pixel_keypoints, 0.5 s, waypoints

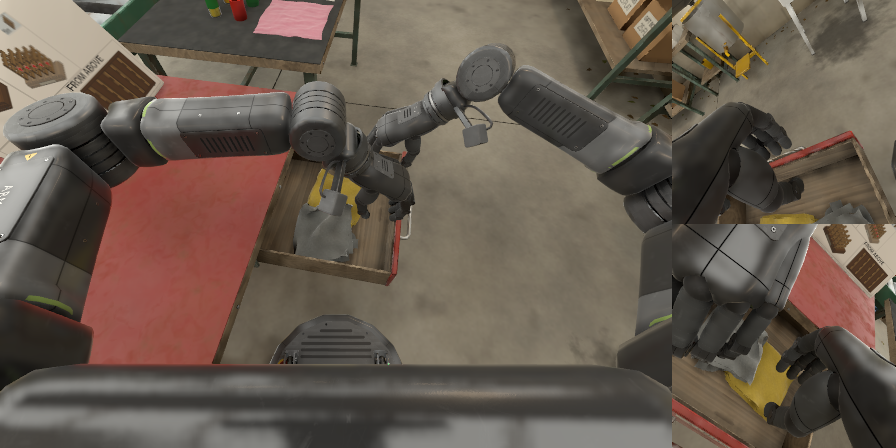R 110 -123 541, 0 46 89, -100 -7 3, 36, tips 15 21 124, 21 72 125, 4 72 125, -13 73 122, -28 75 109. L 83 -20 483, 0 47 88, -100 -1 0, 36, tips 15 -21 124, 21 -72 125, 4 -72 125, -12 -73 121, -28 -75 109. Base. Head 0 57. Camera 1310, 0 -46 -89

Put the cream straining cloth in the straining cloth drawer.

R574347474572418482546418476t500500500i500500500m500499500r500499500l500500500 L584419500551481499580480501t500499500i500500500m500500500r500501500l500501500 B500500500 E501500
